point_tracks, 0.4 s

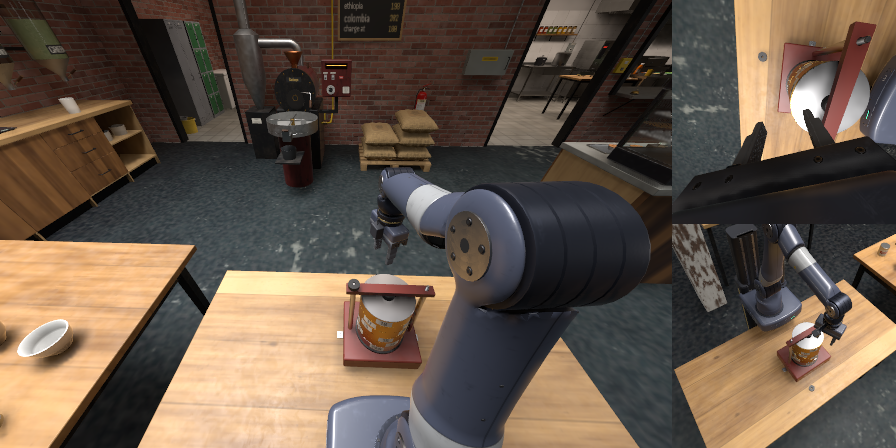R 136 82 643, -1 77 64, 37 59 -72, 54. Base. Camera 815, 0 -77 -64
0: (388.8, 218.8, 0.567)
1: (375.8, 243.0, 0.670)
2: (389.2, 260.8, 0.617)
base: (0.000, 0.000, 0.000)

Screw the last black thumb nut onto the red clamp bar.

0: (400.2, 222.8, 0.644)
1: (382.6, 247.0, 0.736)
2: (404.4, 256.5, 0.704)
